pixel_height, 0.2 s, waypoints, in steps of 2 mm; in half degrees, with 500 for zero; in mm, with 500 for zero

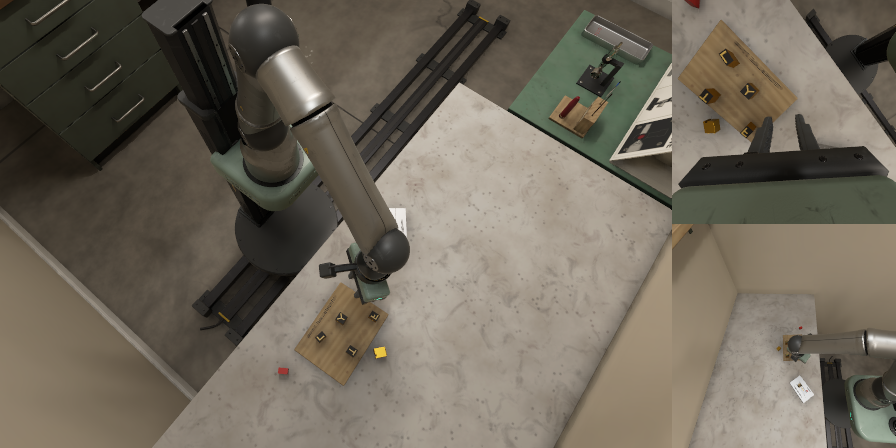R 43 859 181, -17 98 -5, -27 0 96, 32. Camera 1790, 0 94 35, 100 0 0

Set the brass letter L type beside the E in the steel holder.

R350292466498462504499
